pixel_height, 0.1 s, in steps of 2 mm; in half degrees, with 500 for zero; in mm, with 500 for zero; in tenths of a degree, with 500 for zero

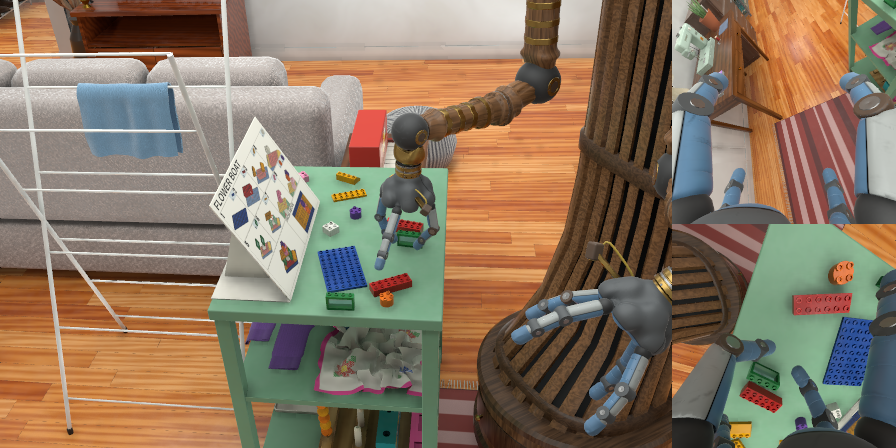R 94 1038 1415, -5 100 -5, -88 -2 47, 40, tips 0 -30 179, 146 0 157, 0 30 179, -146 0 158. L 287 828 789, -75 65 -7, -16 -8 98, 195, tips 0 110 179, 110 0 179, 0 -110 179, -110 0 179. Base. Camera 1869, -4 57 82, 100 7 0

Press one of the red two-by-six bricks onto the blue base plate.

R404235416502482499501t500500500i500500500m500501500r500500500 L562364520 B500500500
